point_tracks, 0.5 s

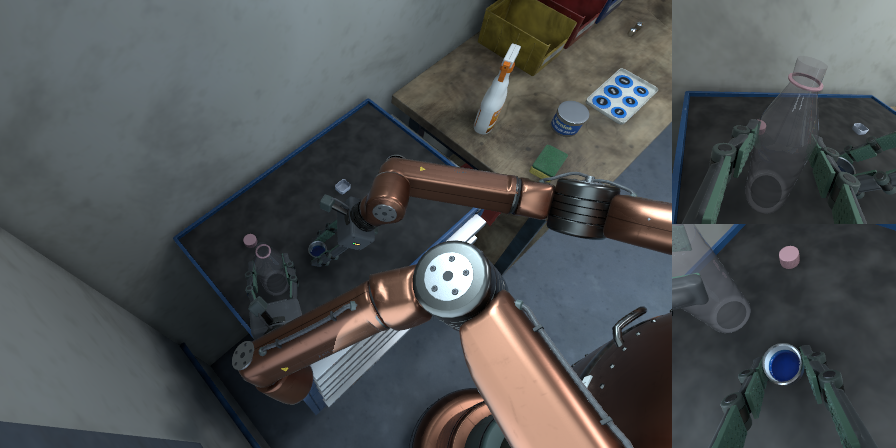R -39 62 1046, -53 41 74, -2 -88 47, 42. L -143 94 949, -21 -63 75, 97 -23 9, 61. Camera 985, -3 -47 -88
0: (346.2, 228.8, 0.957)
1: (318.8, 261.4, 1.032)
2: (318.6, 237.5, 1.061)
10: (275.0, 309.7, 0.860)
11: (287.2, 262.1, 0.953)
12: (250.2, 270.9, 0.946)

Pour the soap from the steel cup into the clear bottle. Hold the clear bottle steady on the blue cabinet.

0: (346.2, 223.7, 0.937)
1: (318.1, 255.7, 1.013)
2: (318.0, 234.5, 1.039)
10: (275.1, 309.7, 0.860)
11: (286.9, 262.1, 0.953)
12: (250.6, 270.9, 0.946)
